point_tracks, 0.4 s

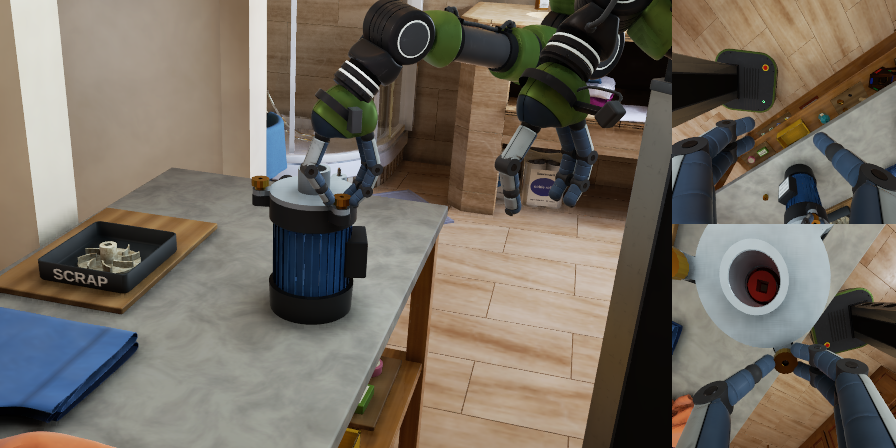R 7 -41 1079, -4 92 39, 94 -10 33, 17, tips 0 -18 145, 12 16 146, -12 16 146. L 236 -32 895, -4 92 38, -85 17 -50, 63, tips 0 41 145, 12 -39 146, -12 -40 146. Base. Camera 588, 4 -92 -38
0: (343.8, 109.6, 1.033)
1: (327.6, 194.6, 1.073)
2: (352.1, 192.4, 1.085)
3: (0.000, -0.018, 0.145)
4: (0.012, 0.016, 0.146)
5: (-0.012, 0.016, 0.146)
10: (553.7, 92.9, 0.850)
11: (512.5, 200.8, 0.874)
12: (563.9, 189.7, 0.916)
13: (0.000, 0.041, 0.145)
14: (0.012, -0.039, 0.146)
15: (-0.012, -0.040, 0.146)
base: (0.000, 0.000, 0.000)

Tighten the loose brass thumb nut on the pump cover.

0: (343.3, 109.3, 1.034)
1: (332.4, 192.4, 1.082)
2: (347.6, 193.8, 1.079)
3: (0.000, -0.003, 0.139)
4: (0.012, 0.005, 0.142)
5: (-0.012, 0.004, 0.142)
10: (553.7, 92.9, 0.850)
11: (512.1, 200.9, 0.874)
12: (564.0, 189.7, 0.916)
14: (0.012, -0.040, 0.146)
